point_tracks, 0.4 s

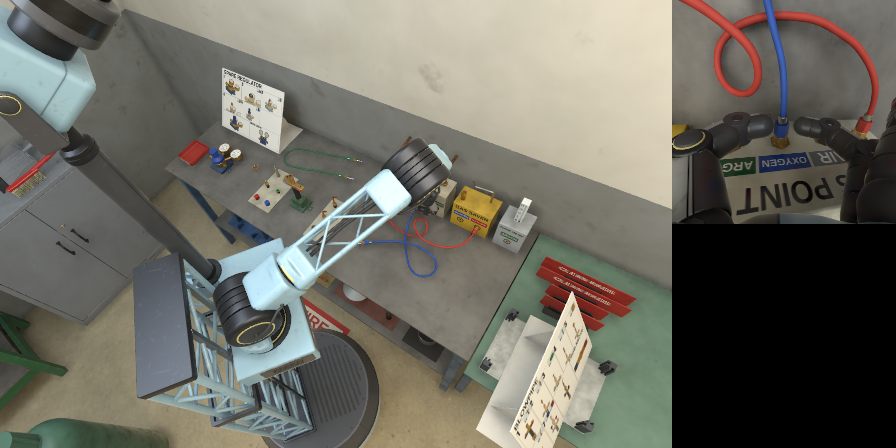R 319 -67 1513, 1 39 92, -84 -50 22, 20, tips 0 -23 158, 30 120 162, 0 20 160, -30 114 165. Base. Camera 1344, -15 -53 -84
0: (420.8, 192.4, 1.403)
1: (419.3, 208.7, 1.509)
2: (410.5, 203.9, 1.518)
3: (0.000, -0.023, 0.158)
4: (0.030, 0.120, 0.162)
5: (0.000, 0.020, 0.160)
6: (-0.030, 0.114, 0.165)
base: (0.000, 0.000, 0.000)

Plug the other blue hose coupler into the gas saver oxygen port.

0: (421.9, 188.7, 1.365)
1: (421.0, 206.2, 1.470)
2: (410.5, 200.5, 1.480)
3: (0.000, -0.026, 0.158)
4: (0.030, 0.124, 0.158)
5: (0.000, 0.023, 0.160)
6: (-0.030, 0.124, 0.158)
